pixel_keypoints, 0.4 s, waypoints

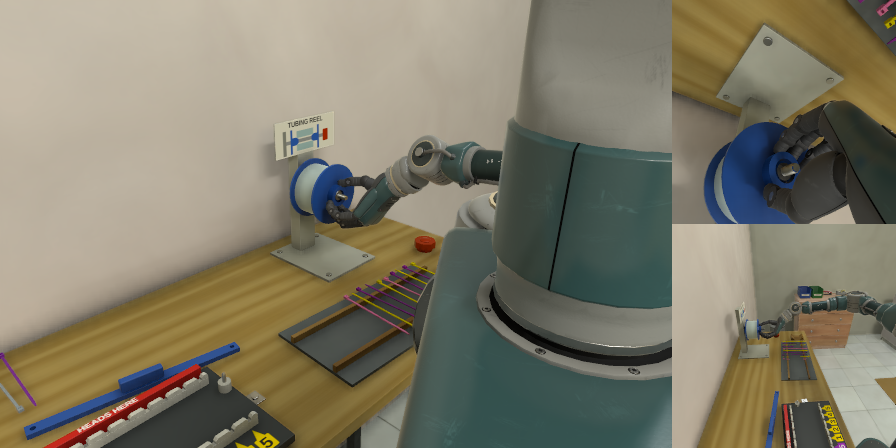R 11 -55 1028, -75 -26 61, -17 97 20, 31, tips 14 25 124, 21 69 125, 4 72 126, -13 64 122, -28 66 109. Base. Camera 511, 0 -92 -40

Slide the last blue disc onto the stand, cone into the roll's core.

R553478501507434500502477501t500494500i500506500m500505500r500506500l500506500 B500500500
